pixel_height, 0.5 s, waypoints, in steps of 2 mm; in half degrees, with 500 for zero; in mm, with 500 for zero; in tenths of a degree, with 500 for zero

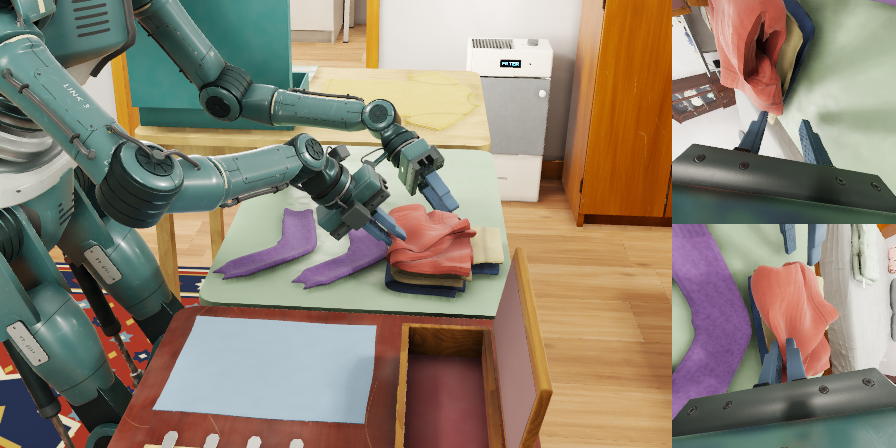R 90 618 1249, 70 70 17, 71 -70 -3, 8. L 192 634 1382, 53 57 -62, 1 73 68, 44. Base. Camera 1414, 0 43 90, 100 0 0

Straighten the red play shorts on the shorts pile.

R394236398500500500497 L446216389500500500497
